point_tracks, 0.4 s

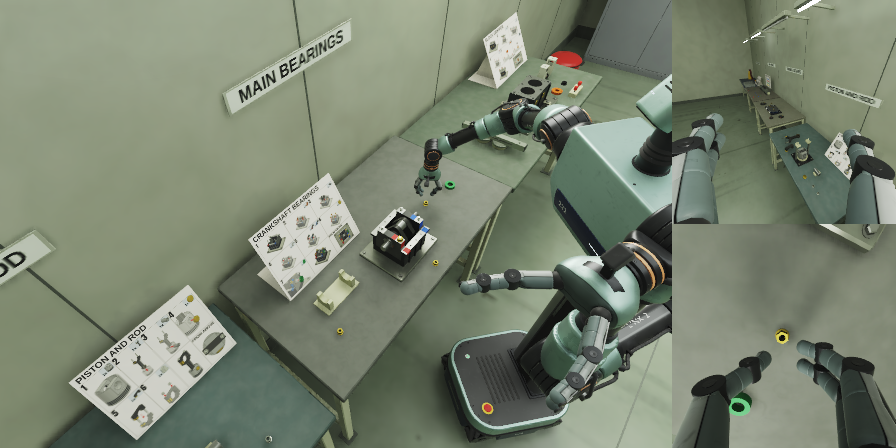R 396 -138 1704, 7 63 77, -96 -17 23, 27, tips 0 -22 145, 12 22 146, -12 22 147. L 201 127 446, -89 45 -8, -39 -65 65, 126, tips 0 75 145, 12 -74 147, -12 -74 147. Base. Camera 1315, -7 -64 -77
0: (429.0, 171.0, 1.611)
1: (431.4, 192.1, 1.698)
2: (420.5, 190.5, 1.709)
3: (0.000, -0.022, 0.145)
4: (0.012, 0.022, 0.146)
5: (-0.012, 0.022, 0.147)
10: (598.9, 285.2, 0.456)
11: (471.7, 286.1, 0.493)
12: (560.7, 394.2, 0.398)
13: (0.000, 0.075, 0.145)
14: (0.012, -0.074, 0.147)
15: (-0.012, -0.074, 0.147)
base: (0.000, 0.000, 0.000)

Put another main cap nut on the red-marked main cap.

0: (428.8, 179.3, 1.641)
1: (431.2, 199.6, 1.728)
2: (420.3, 198.5, 1.737)
3: (0.000, -0.022, 0.146)
4: (0.012, 0.022, 0.147)
10: (598.7, 285.2, 0.456)
11: (471.5, 286.1, 0.493)
12: (560.5, 394.2, 0.398)
